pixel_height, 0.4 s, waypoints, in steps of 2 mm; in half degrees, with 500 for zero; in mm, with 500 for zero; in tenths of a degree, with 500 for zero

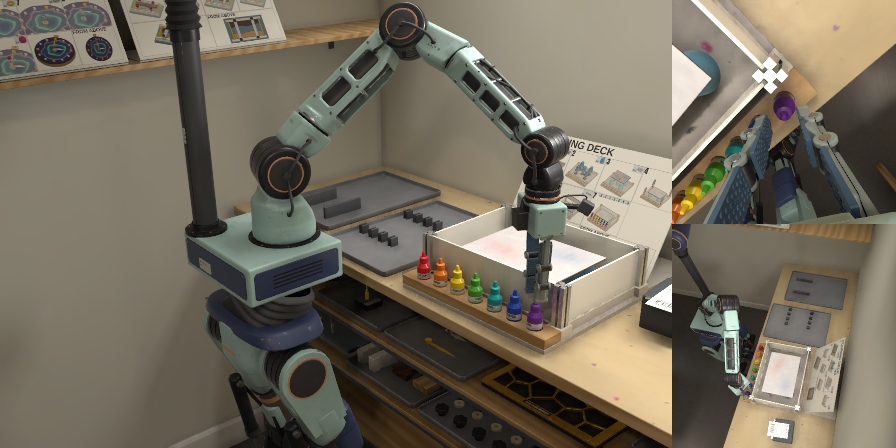R 361 664 1303, 0 100 0, 14 0 -99, 32. Base. Camera 1647, -1 37 93, 100 4 0

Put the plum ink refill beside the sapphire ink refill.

R524255531500500500500 B500500500
